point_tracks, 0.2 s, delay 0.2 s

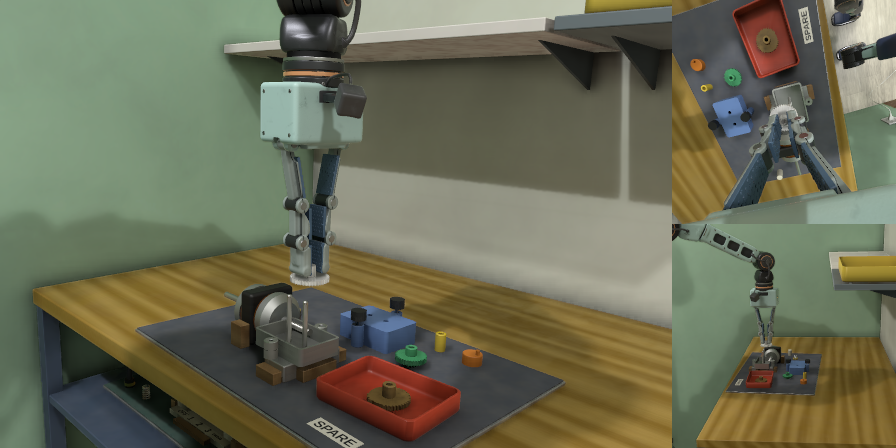R -29 34 648, -3 98 19, -73 11 -67, 12. Base. Camera 288, 3 -98 -19
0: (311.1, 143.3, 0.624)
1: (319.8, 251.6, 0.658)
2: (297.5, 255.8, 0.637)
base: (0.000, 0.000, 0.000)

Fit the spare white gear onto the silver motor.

0: (307.4, 156.8, 0.611)
1: (314.7, 267.1, 0.643)
2: (294.3, 271.2, 0.624)
